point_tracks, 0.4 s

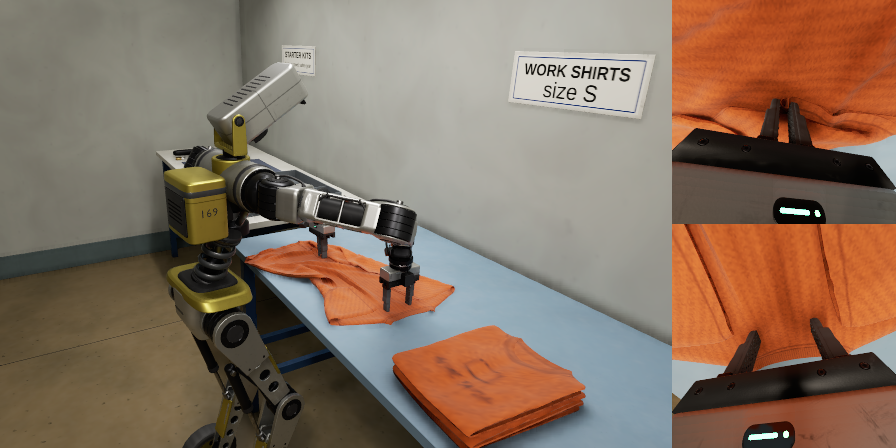R 182 234 1442, -2 94 34, 86 -16 48, 70. L -48 108 1766, 2 96 29, -51 -23 83, 13. Base. Camera 724, 2 -94 -34
0: (399.3, 265.5, 1.401)
1: (384.3, 306.3, 1.420)
2: (408.7, 299.0, 1.464)
10: (320.6, 221.0, 1.732)
11: (319.5, 251.6, 1.780)
12: (323.9, 254.2, 1.752)
base: (0.000, 0.000, 0.000)

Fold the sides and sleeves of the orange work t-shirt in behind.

0: (399.2, 266.5, 1.402)
1: (384.2, 307.3, 1.421)
2: (408.7, 300.0, 1.464)
10: (320.6, 221.6, 1.734)
11: (319.6, 252.4, 1.780)
12: (323.4, 254.6, 1.756)
